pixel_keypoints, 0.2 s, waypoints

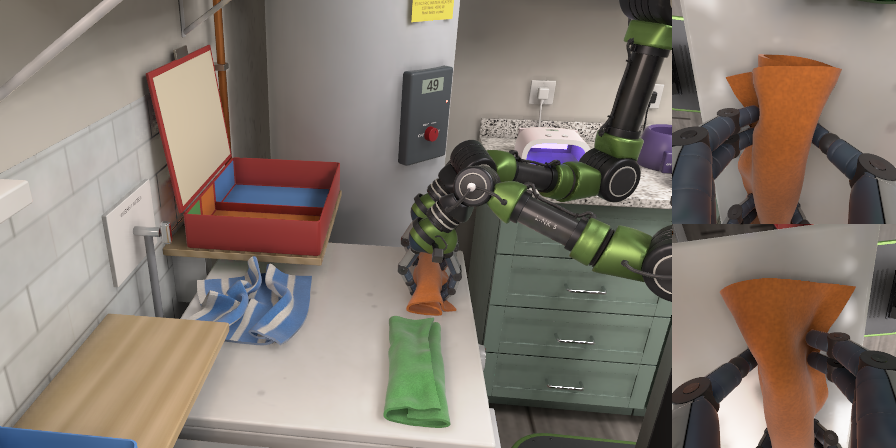R 201 78 1276, -1 91 42, 99 6 -11, 40, tips 0 -28 146, 12 28 146, -12 29 147. L 183 129 1165, -1 91 42, -99 -6 11, 41, tips 0 28 145, 12 -30 147, -12 -30 146. Base. Camera 628, 1 -91 -42

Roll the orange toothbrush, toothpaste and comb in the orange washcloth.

R595475500579549499604552500t500500500i500499500m500499500 L597513499577592499605596500t500500501i500500499m500502499 B500500500
